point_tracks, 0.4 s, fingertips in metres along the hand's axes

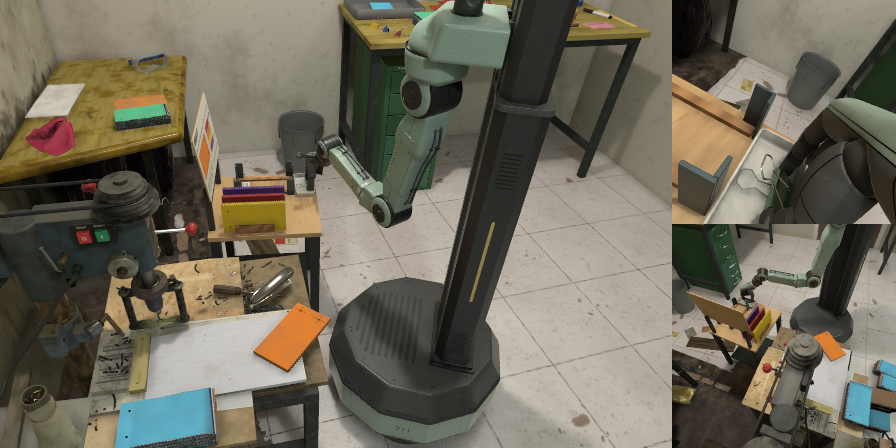R -105 -161 1890, -23 78 58, -13 -62 78, 25, tips 19 26 148, 20 85 150, 8 54 76, -14 52 67. Base. Camera 1561, 3 -79 -62
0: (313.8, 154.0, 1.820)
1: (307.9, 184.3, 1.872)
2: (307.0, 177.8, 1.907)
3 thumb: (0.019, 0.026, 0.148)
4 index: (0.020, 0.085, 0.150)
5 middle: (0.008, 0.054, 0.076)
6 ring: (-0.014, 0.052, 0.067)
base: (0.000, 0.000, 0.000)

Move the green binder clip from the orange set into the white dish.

0: (306.1, 154.3, 1.816)
1: (306.6, 183.7, 1.879)
2: (306.0, 179.4, 1.902)
3 thumb: (0.020, 0.033, 0.147)
4 index: (0.021, 0.077, 0.149)
